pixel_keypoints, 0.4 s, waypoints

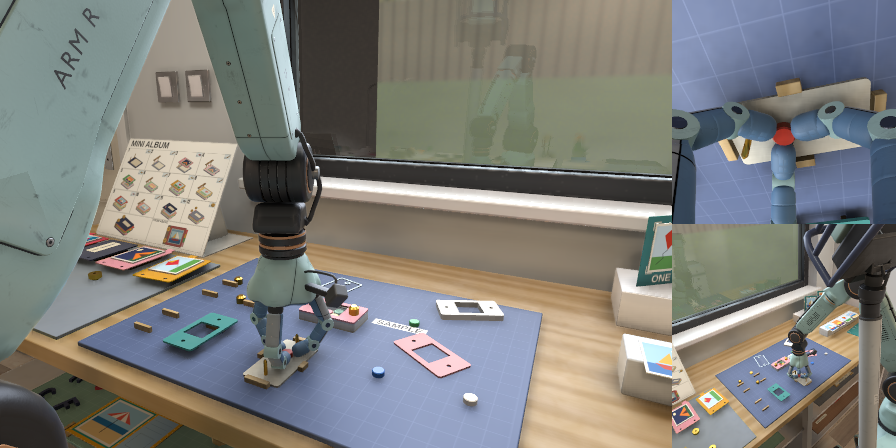R -66 181 600, 1 97 25, -94 9 -32, 13, tips 0 -15 132, 13 7 132, -13 7 132. Base. Camera 338, 0 -97 -26

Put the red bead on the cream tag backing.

R447573500464693501436700499t500498500i502501500m498501500 B499500500
